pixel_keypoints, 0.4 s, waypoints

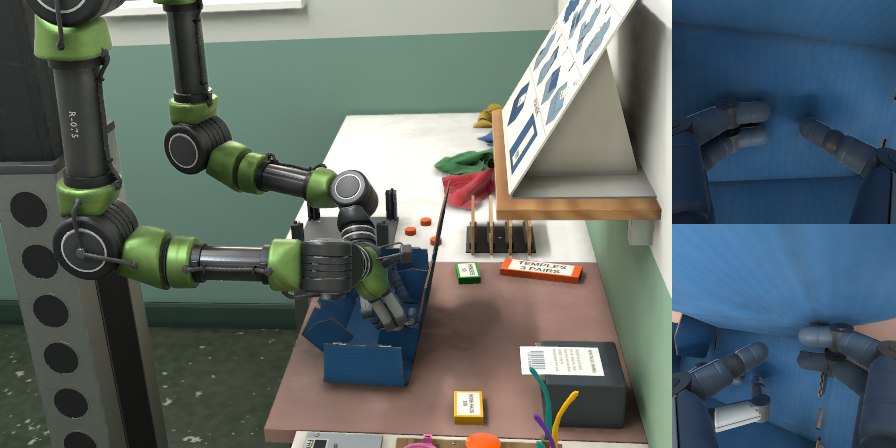R 119 140 1433, 61 57 55, 5 67 -74, 23, tips 0 -21 130, 12 20 130, -12 18 129. L 82 177 1547, 29 93 21, -23 28 -93, 24, tips 0 21 130, 12 -19 130, -12 -20 130. Base. Camera 776, -7 -92 -39

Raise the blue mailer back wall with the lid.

R516574505560614506563647503t500500500i500500501m500503502 L526558503543660500547644505t500500500i500500500m500485508 B500500500
